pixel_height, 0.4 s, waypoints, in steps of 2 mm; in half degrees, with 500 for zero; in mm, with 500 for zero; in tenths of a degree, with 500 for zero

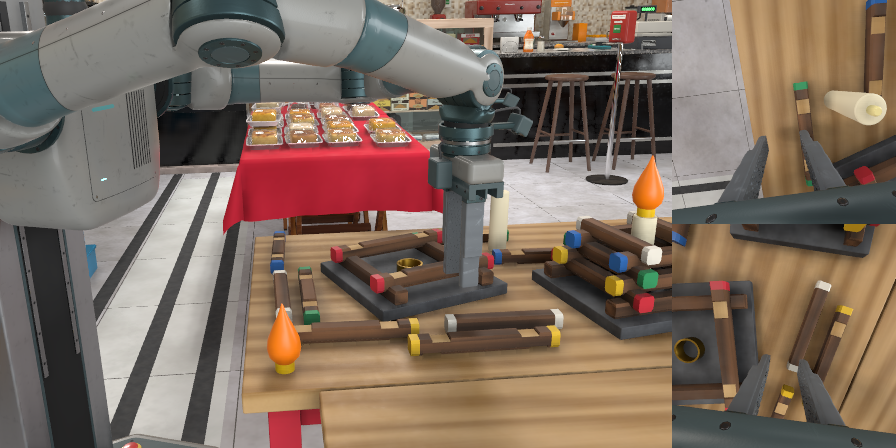R 163 334 835, 0 100 0, 25 0 -97, 40. L 236 345 1217, 0 100 0, 11 0 -99, 46. Base. Camera 1213, -1 30 95, 100 2 0

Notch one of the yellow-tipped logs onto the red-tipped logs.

R484301433500518500500 L461202434 B500500500
